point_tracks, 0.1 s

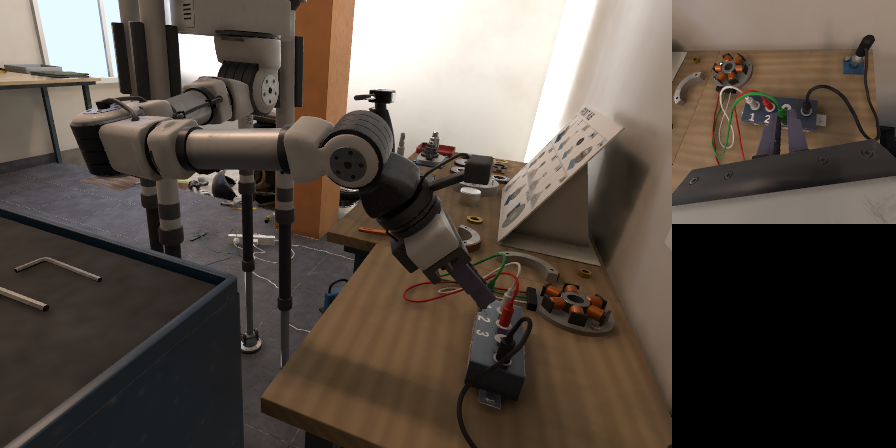R 170 79 475, 67 70 26, -6 40 -91, 11. Base. Camera 356, 7 -91 -40
0: (416.9, 218.3, 0.444)
1: (475.6, 282.5, 0.489)
2: (482.6, 296.9, 0.461)
base: (0.000, 0.000, 0.000)

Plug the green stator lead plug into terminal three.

0: (427.3, 236.9, 0.459)
1: (497.7, 294.8, 0.489)
2: (501.9, 304.3, 0.470)
